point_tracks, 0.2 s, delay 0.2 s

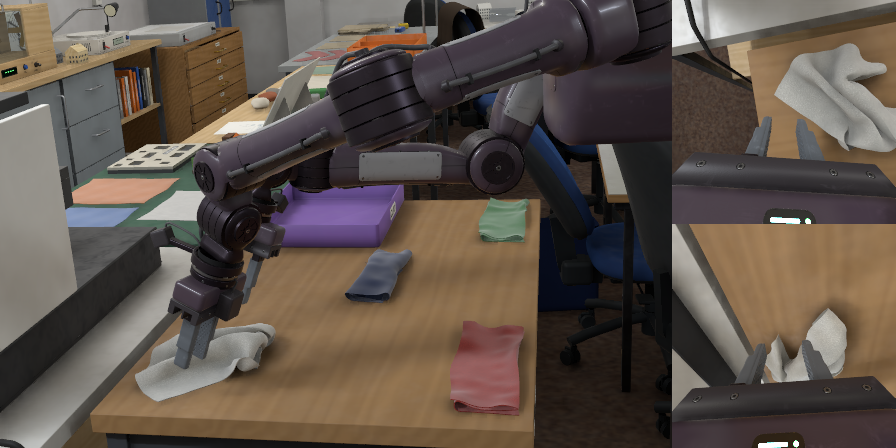R -169 103 1541, -30 94 16, 91 33 -26, 46. L -198 178 1353, -29 89 35, 43 -20 88, 32. Base. Camera 618, -7 -95 -29
0: (249.0, 216.4, 1.522)
1: (208.7, 281.3, 1.550)
2: (245.7, 296.1, 1.532)
10: (212.0, 276.2, 1.311)
11: (201.2, 346.7, 1.375)
12: (180.0, 358.6, 1.330)
base: (0.000, 0.000, 0.000)

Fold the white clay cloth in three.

0: (221.4, 229.1, 1.509)
1: (182.3, 295.9, 1.534)
2: (219.0, 310.0, 1.513)
10: (189.8, 284.5, 1.331)
11: (177.7, 352.3, 1.397)
12: (163.5, 367.8, 1.349)
